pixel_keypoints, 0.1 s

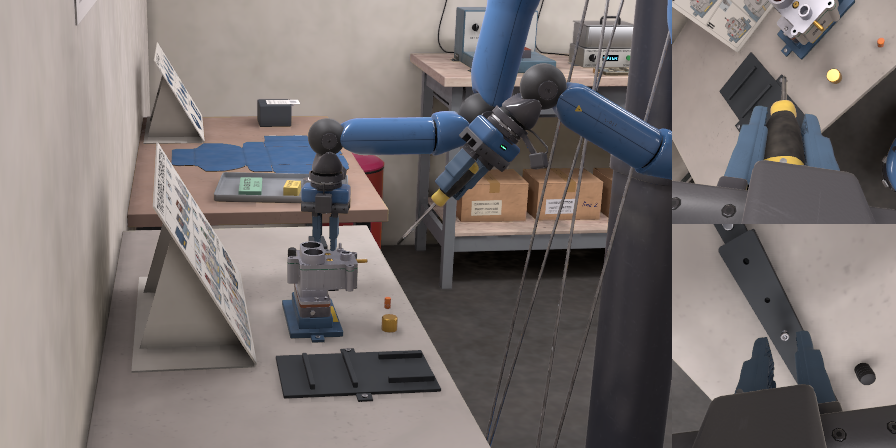R -22 41 2176, -1 96 29, -99 -5 12, 22. L 194 -64 1785, -66 73 21, 59 32 74, 29. Base. Camera 746, 2 -95 -30

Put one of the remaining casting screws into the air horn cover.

R489454502499538502479536502 L662364500616445494610439506 B500500500
